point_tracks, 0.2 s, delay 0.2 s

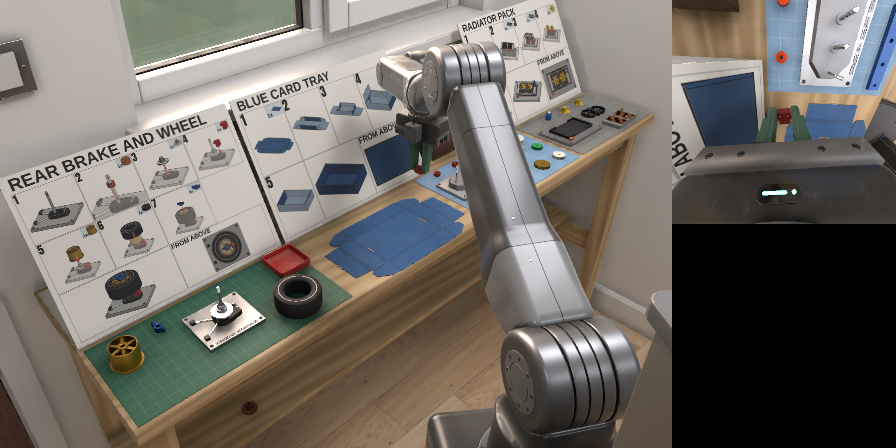R 188 -131 1373, 2 82 57, 75 36 -55, 19. Camera 741, -3 -82 -57
0: (421.9, 115.2, 1.305)
1: (411.7, 161.9, 1.384)
2: (426.2, 167.3, 1.362)

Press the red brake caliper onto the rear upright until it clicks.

0: (407.7, 92.7, 1.231)
1: (401.4, 144.7, 1.305)
2: (409.0, 147.6, 1.294)
